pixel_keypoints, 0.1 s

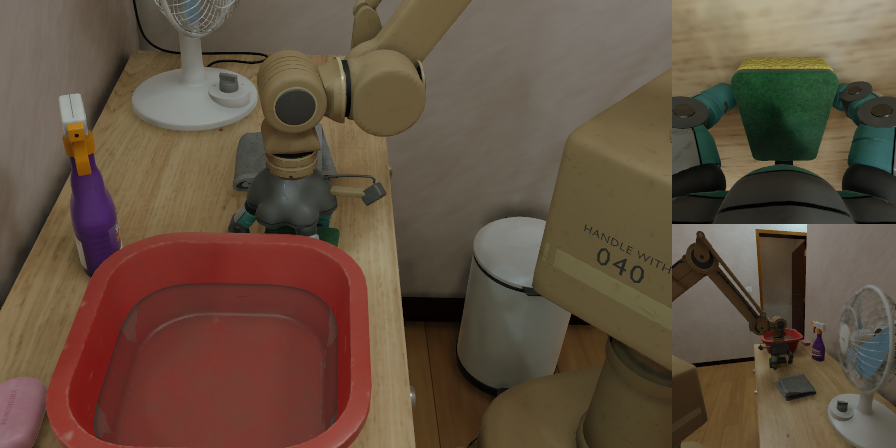R -55 30 963, -3 80 60, -59 47 -66, 91, tips 0 -56 120, 48 28 119, -49 28 119. Camera 624, 3 -80 -60

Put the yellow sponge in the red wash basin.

R454412498478504493431561504t500509500i493495500m508495500
